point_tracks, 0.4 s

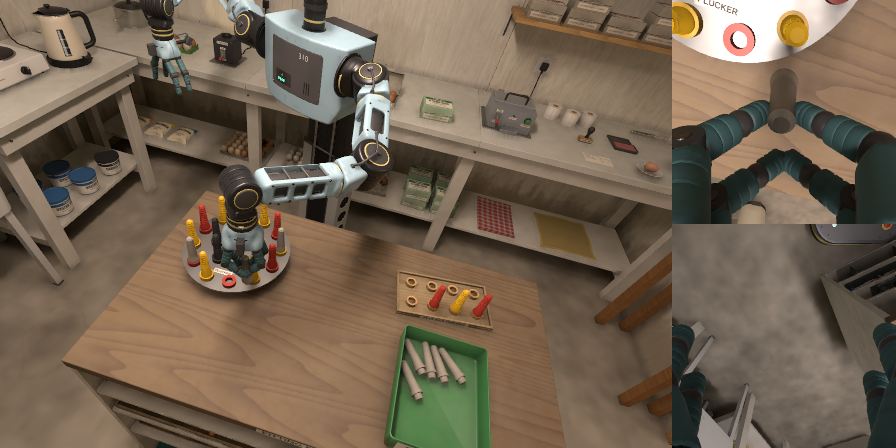R -528 -459 1171, -12 70 70, 76 52 -39, 112, tips 19 -66 131, 19 66 131, -19 66 131, -19 -66 131. L -203 96 813, -13 73 67, 99 5 13, 10, tips 18 12 130, 19 -14 130, -19 -4 128, -19 5 128. Base. Camera 829, 13 -70 -70
0: (163.5, 41.3, 1.087)
1: (159.5, 73.1, 1.197)
2: (183.2, 88.3, 1.145)
3: (0.019, -0.066, 0.131)
4: (0.019, 0.066, 0.131)
5: (-0.019, 0.066, 0.131)
6: (-0.019, -0.066, 0.131)
10: (241.7, 227.1, 0.733)
11: (250.9, 266.1, 0.815)
12: (237.3, 265.6, 0.812)
13: (0.018, 0.012, 0.130)
14: (0.019, -0.014, 0.130)
15: (-0.019, -0.004, 0.128)
16: (-0.019, 0.005, 0.128)
base: (0.000, 0.000, 0.000)

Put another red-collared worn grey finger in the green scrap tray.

0: (163.8, 41.2, 1.087)
1: (159.8, 73.1, 1.196)
2: (183.5, 88.2, 1.145)
10: (292.9, 243.7, 0.720)
11: (296.0, 288.4, 0.787)
12: (286.7, 288.6, 0.783)
13: (0.018, -0.017, 0.112)
14: (0.019, 0.028, 0.098)
15: (-0.019, 0.029, 0.100)
16: (-0.019, -0.028, 0.100)
